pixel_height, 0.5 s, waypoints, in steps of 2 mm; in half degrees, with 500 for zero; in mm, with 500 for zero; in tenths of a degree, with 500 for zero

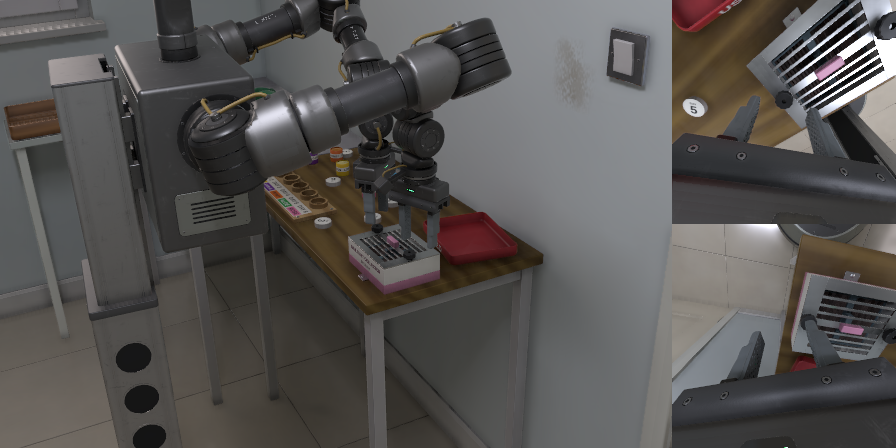R 125 687 1361, 0 100 -1, -74 0 67, 52. L 51 704 1523, 0 100 0, -44 0 -90, 58. Base. Camera 1592, -2 43 90, 100 5 0

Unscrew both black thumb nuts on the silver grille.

R408241439501514500484 L376215439500500500478 B500500500
